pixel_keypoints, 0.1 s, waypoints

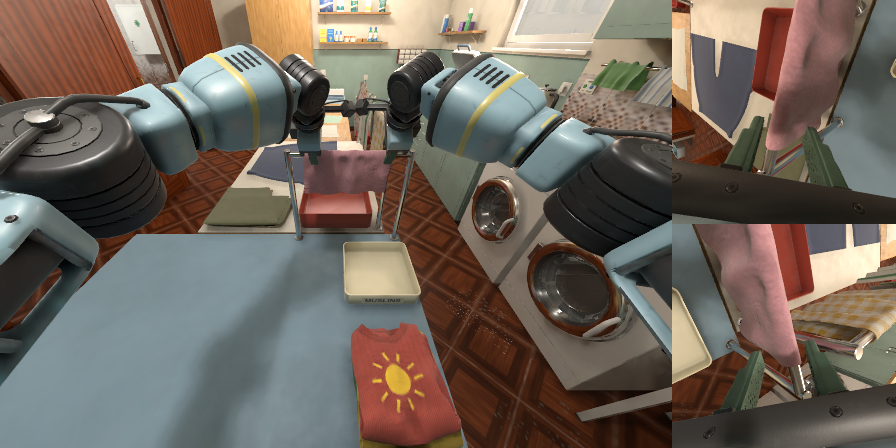R 135 -191 584, 0 23 97, 1 -97 23, 45. L -56 -190 585, 0 22 98, -1 98 -22, 43. Base. Head 0 39. Camera 1349, 0 -78 -63

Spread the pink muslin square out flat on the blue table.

R559356560548412550547384546 L474361567479417555479385553 B500501500 E500500
